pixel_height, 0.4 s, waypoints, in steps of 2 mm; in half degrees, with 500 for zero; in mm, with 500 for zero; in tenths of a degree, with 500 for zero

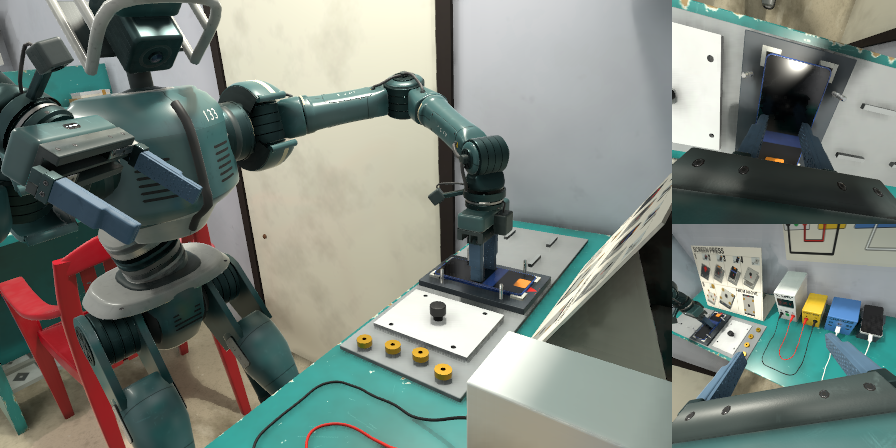R -184 122 421, 79 59 -15, -16 -4 -99, 110. L 230 393 751, 0 100 0, 66 -1 75, 44. Base. Camera 1234, -4 35 94, 99 10 0

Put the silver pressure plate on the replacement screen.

R159206556 L481250438501490503505 B500500500
